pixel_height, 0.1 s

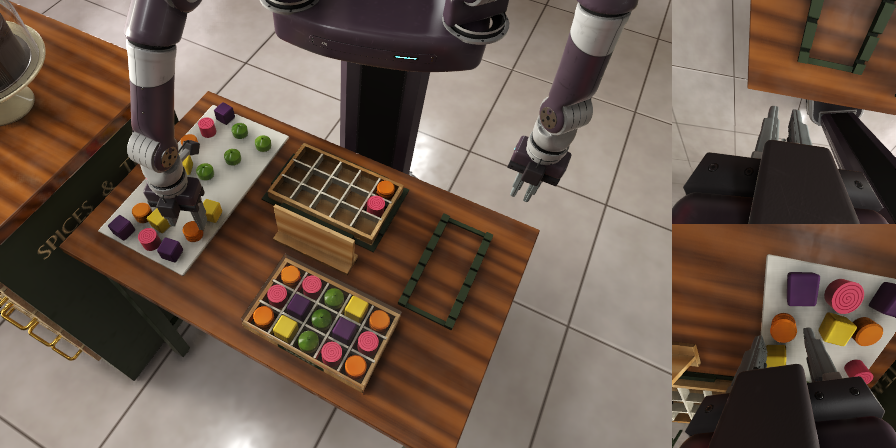R -305 870 546, 1 100 0, -99 0 14, 50. L 380 826 587, 0 100 -1, -88 0 48, 16. Base. Camera 939, 0 85 52, 100 0 0

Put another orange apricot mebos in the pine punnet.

R186220067500500501500 L522190113 B500500500
